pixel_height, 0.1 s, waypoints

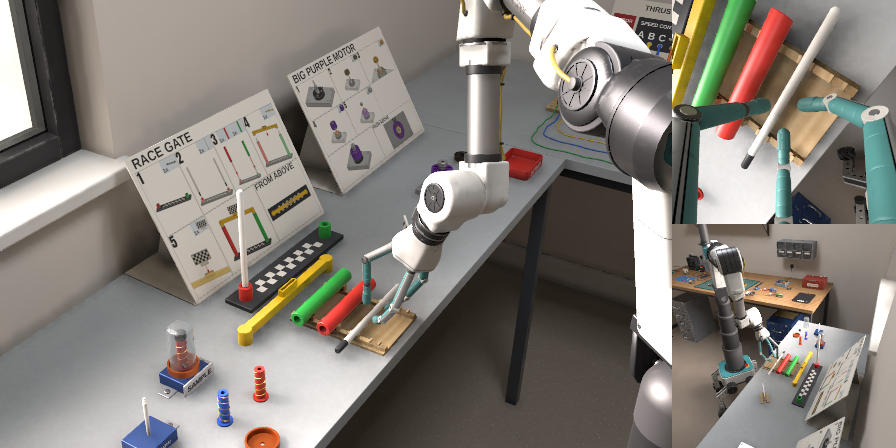R 81 909 1234, -36 91 22, 77 42 -48, 33, tips 0 -23 199, 20 12 199, -20 11 199. Base. Camera 957, 0 51 86, 100 -1 0

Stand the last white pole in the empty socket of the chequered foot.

R371316023500501499499t500500500i500500500m501501500 B500500501
